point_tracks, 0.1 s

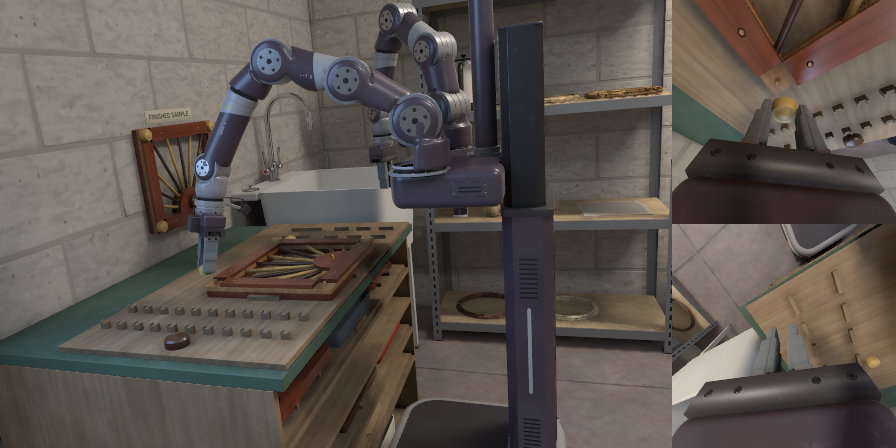R 159 -126 1719, 11 97 22, -60 24 -76, 14. L -297 95 1249, -9 99 12, 48 15 -87, 35. Base. Camera 435, -10 -97 -22
0: (382.1, 145.1, 1.693)
1: (388.2, 182.1, 1.732)
2: (382.4, 184.1, 1.706)
10: (208.8, 212.6, 1.234)
11: (208.9, 267.0, 1.225)
12: (202.4, 261.8, 1.272)
base: (0.000, 0.000, 0.000)

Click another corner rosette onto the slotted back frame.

10: (214.7, 212.5, 1.252)
11: (213.8, 265.6, 1.248)
12: (209.2, 261.3, 1.288)
